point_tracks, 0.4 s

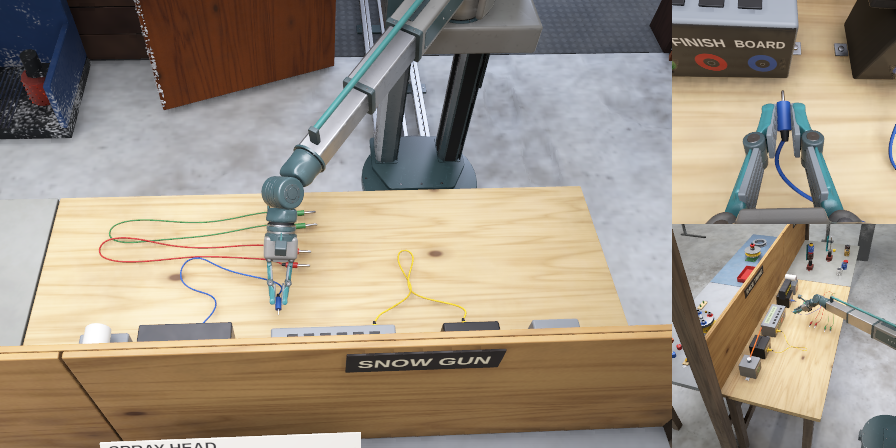R -125 159 1427, -5 100 9, -99 -3 -13, 13. Base. Camera 1328, 2 -59 -81
0: (279.7, 241.3, 1.417)
1: (285.1, 296.2, 1.429)
2: (270.1, 295.9, 1.425)
base: (0.000, 0.000, 0.000)

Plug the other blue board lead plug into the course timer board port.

0: (291.4, 261.6, 1.416)
1: (293.2, 316.3, 1.428)
2: (284.0, 316.0, 1.425)
